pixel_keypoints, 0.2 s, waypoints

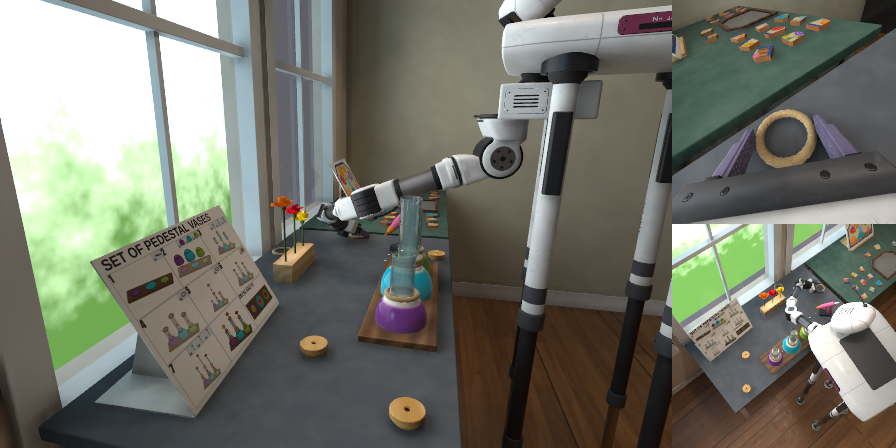R 93 39 1645, 57 35 75, 74 17 -65, 80. Base. Camera 1255, 0 -97 -26

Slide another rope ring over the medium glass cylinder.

R505490495514502493530508497
